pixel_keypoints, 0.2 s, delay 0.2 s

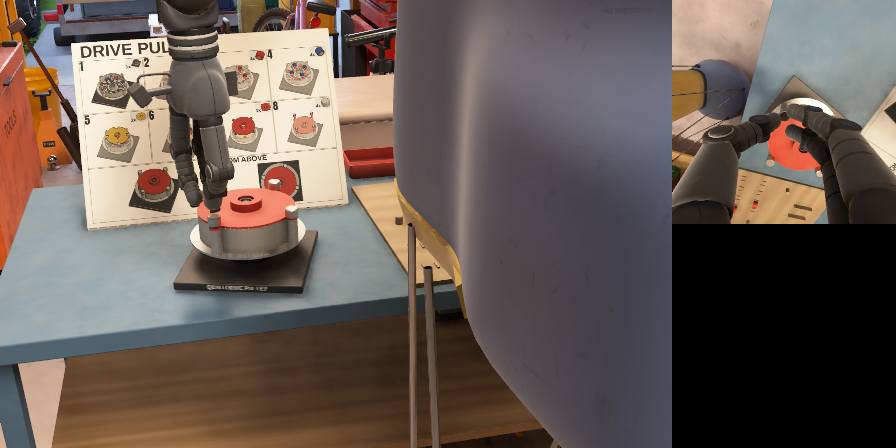R -165 -42 1040, 3 91 42, -48 -36 80, 6, tips 0 -15 177, 15 12 178, -15 13 178. Camera 534, -2 -91 -42

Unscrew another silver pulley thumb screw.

R375306501381445502386437501t500501500i500500500m500500500
